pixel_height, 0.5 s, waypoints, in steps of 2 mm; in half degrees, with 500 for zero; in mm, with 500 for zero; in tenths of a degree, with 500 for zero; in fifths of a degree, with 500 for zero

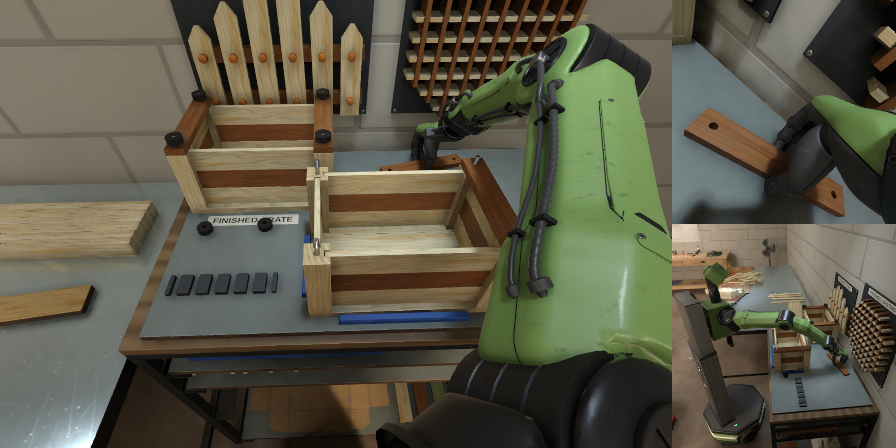R 221 494 687, -2 100 4, -24 -5 97, 34, tips 16 12 124, 25 60 126, 6 61 125, -10 40 61. Base. Head -35 47. Camera 1365, 0 73 68, 100 0 0

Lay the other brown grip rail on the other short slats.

R421160437500500504485t500519498i499493498m500497498r500502495 B500500500
